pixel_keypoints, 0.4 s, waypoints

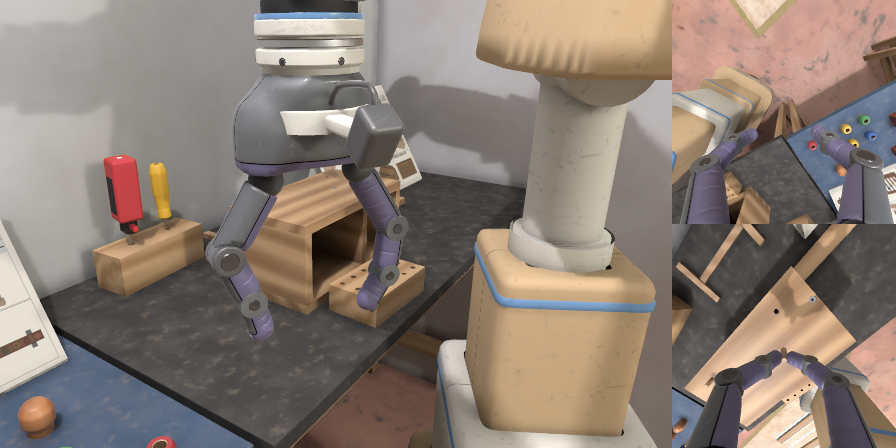R 2 -142 966, 0 94 35, 99 -5 12, 3, tips 0 -10 145, 0 9 146. L -13 52 343, 1 94 35, -89 17 -42, 62, tips 0 39 146, 0 -39 146. Base. Camera 430, 0 -93 -36

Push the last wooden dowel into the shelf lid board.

R491300545487395545495394544t500509496i500486494 L475344500417642497536596502t500501500i500500501 B500500500
